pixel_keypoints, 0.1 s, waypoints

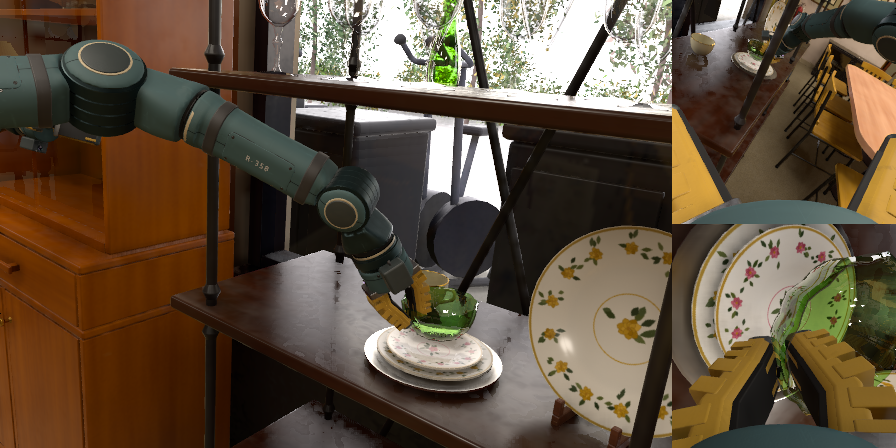R 104 126 827, 45 81 38, 85 -52 11, 4. L -474 -170 1045, 88 24 -40, -39 -8 -92, 87. Camera 412, 7 -96 -26

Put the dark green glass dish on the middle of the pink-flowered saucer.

R535547505565650505577640505 L193341500212347497262368502
